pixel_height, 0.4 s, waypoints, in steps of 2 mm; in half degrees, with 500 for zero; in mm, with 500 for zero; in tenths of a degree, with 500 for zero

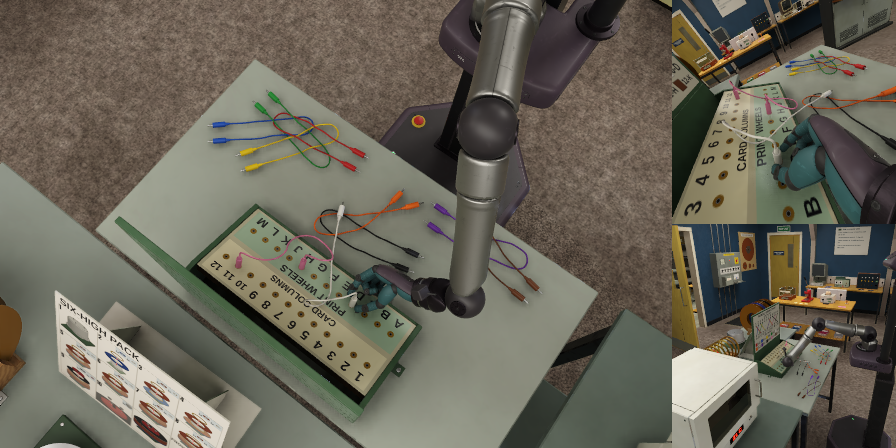R 35 1301 273, -75 54 -39, -39 12 91, 11, tips 15 28 124, 15 65 125, 6 43 74, -10 41 65, -21 40 59. Base. Camera 2192, -1 95 32, 100 1 0

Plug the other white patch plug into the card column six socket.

R360295448500500500494t500502500i500498500m500500500r500499501l501499501 B500500500
